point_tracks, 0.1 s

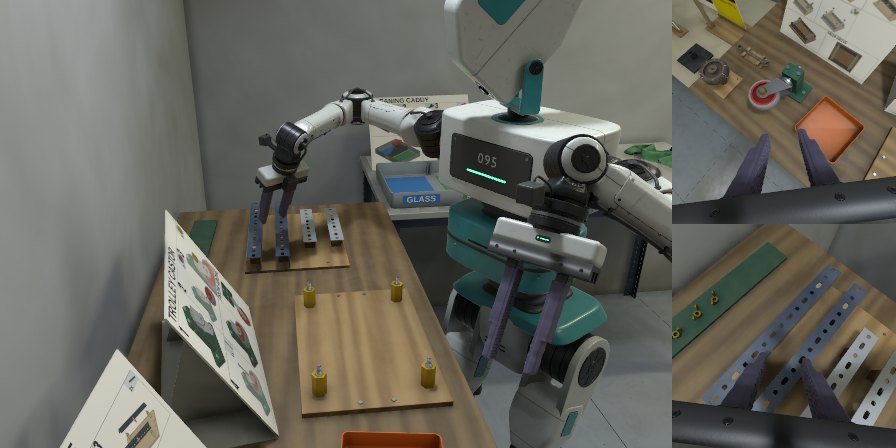R -169 -24 1581, -24 70 67, 78 -27 56, 52. L 221 167 743, -31 95 0, -77 -25 59, 43. Base. Camera 728, -2 -91 -41
0: (280.1, 180.4, 1.501)
1: (260.5, 217.5, 1.561)
2: (283.1, 210.4, 1.602)
10: (539.7, 264.8, 0.742)
11: (487.4, 346.3, 0.761)
12: (534.4, 365.3, 0.724)
base: (0.000, 0.000, 0.000)

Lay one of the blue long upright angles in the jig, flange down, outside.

0: (278.4, 177.6, 1.523)
1: (262.3, 212.7, 1.595)
2: (287.4, 208.0, 1.622)
10: (539.6, 264.8, 0.742)
11: (487.3, 346.4, 0.761)
12: (534.3, 365.4, 0.724)
